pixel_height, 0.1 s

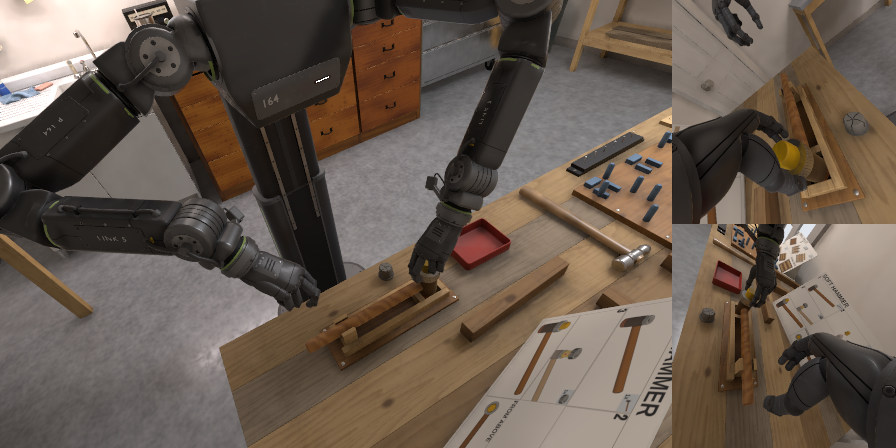R -145 488 330, 0 100 0, 98 0 -19, 44, tips 13 11 104, 20 67 105, 5 68 105, -8 34 56, -18 33 50. L 104 582 441, 0 100 0, 74 0 67, 55, tips 13 -5 105, 20 -73 105, 6 -73 105, -8 -34 55, -18 -32 50. Base. Camera 688, -10 70 71, 99 15 0

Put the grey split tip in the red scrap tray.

R293296200500500500499t500500500i500500500m500499500r500500500l499500499 L426258130499496500499t501500500i500500500m500500500r500500500l500500499 B500500500
